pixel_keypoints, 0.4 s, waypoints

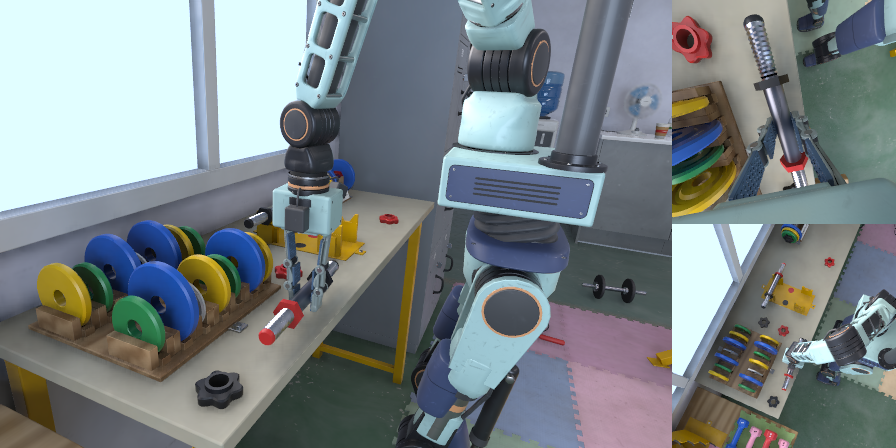R -51 118 700, -5 95 32, 94 15 -30, 26. Base. Camera 377, 5 -95 -31

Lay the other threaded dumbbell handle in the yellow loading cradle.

R479461562471559546482558571 B500500500
